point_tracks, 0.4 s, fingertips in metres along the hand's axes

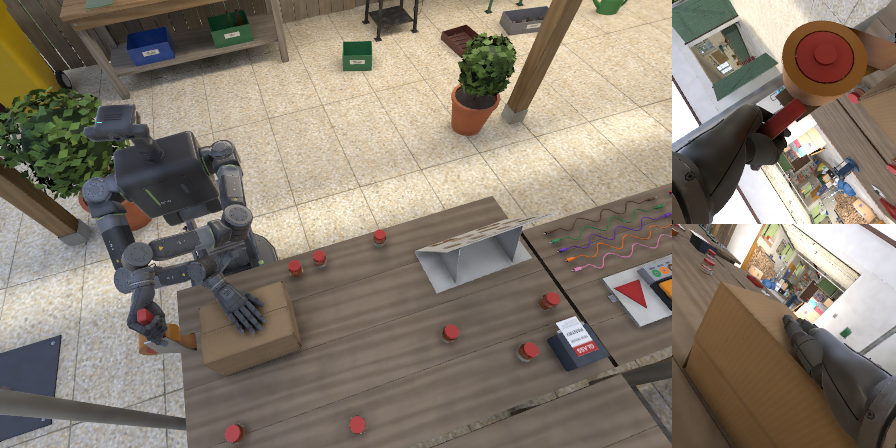R -288 303 1182, 37 72 59, 63 27 -73, 31, tips 57 103 74, 27 144 97, 4 154 101, -18 145 97, -40 123 85. L -440 289 913, 80 60 -7, 60 -78 19, 0, tips 21 -67 103, 22 -70 127, 5 -29 83, -8 -27 74, -18 -27 78. Base. Camera 1281, -5 -54 -84
0: (230.8, 291.0, 1.112)
1: (246.7, 309.2, 1.201)
2: (253.5, 316.1, 1.164)
3 thumb: (0.057, 0.103, 0.074)
4 index: (0.027, 0.144, 0.097)
5 middle: (0.004, 0.154, 0.101)
6 ring: (-0.018, 0.145, 0.097)
7 little: (-0.040, 0.123, 0.085)
10: (132.3, 305.1, 0.922)
11: (169.5, 330.3, 0.915)
12: (164.2, 336.7, 0.911)
13 thumb: (0.021, -0.067, 0.103)
14 index: (0.022, -0.070, 0.127)
15 middle: (0.005, -0.029, 0.083)
16 ring: (-0.008, -0.027, 0.074)
17 little: (-0.018, -0.027, 0.078)
base: (0.000, 0.000, 0.000)

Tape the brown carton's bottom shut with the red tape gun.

0: (231.9, 292.8, 1.118)
1: (247.0, 310.5, 1.208)
2: (253.4, 317.2, 1.174)
3 thumb: (0.056, 0.102, 0.077)
4 index: (0.026, 0.140, 0.100)
5 middle: (0.004, 0.150, 0.107)
6 ring: (-0.019, 0.142, 0.101)
10: (135.3, 306.7, 0.932)
11: (172.2, 331.6, 0.926)
12: (167.0, 337.9, 0.922)
13 thumb: (0.020, -0.082, 0.089)
14 index: (0.021, -0.057, 0.124)
15 middle: (0.005, -0.026, 0.076)
16 ring: (-0.008, -0.028, 0.071)
17 little: (-0.015, -0.026, 0.077)
